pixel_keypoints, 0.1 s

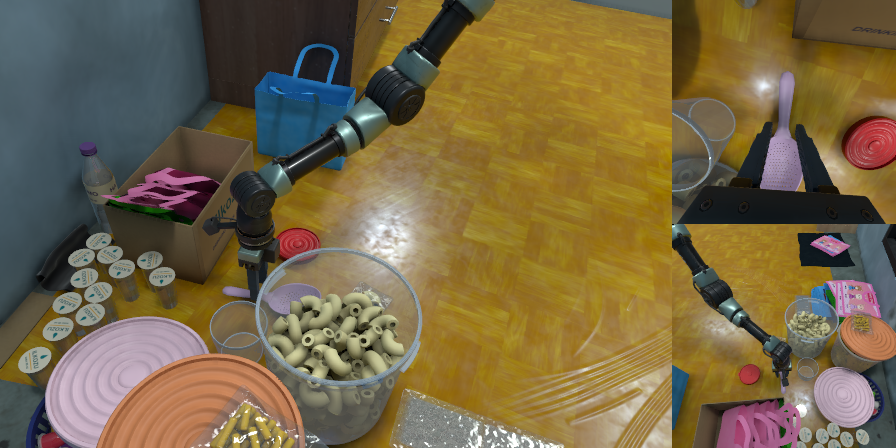R -154 125 957, -7 72 69, 24 -66 71, 33. Camera 800, 7 -72 -69

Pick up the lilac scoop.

R420540513418615511427586511
